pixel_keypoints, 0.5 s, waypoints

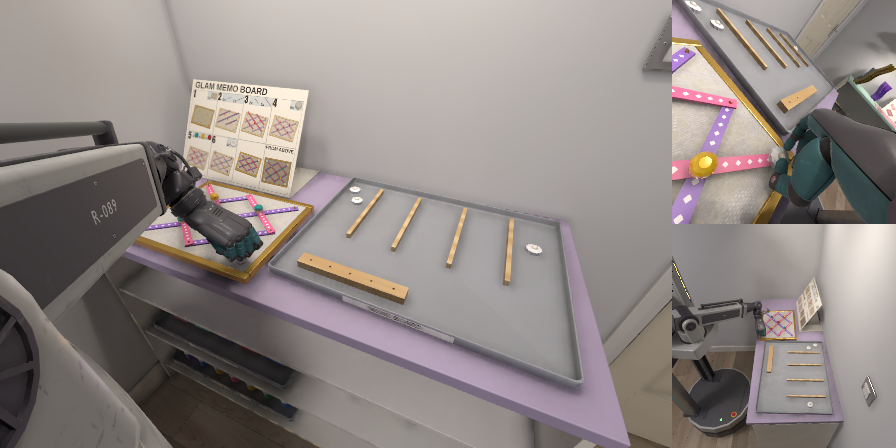R -200 68 632, 1 81 58, 99 8 -13, 1, tips 18 33 104, 18 62 104, 7 36 87, -9 32 78, -18 32 70. Base. Camera 458, -1 -81 -58

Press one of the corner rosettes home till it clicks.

R392482510399553510409554510t500501499i499500500m500499499r500500499l500500501 B500500500
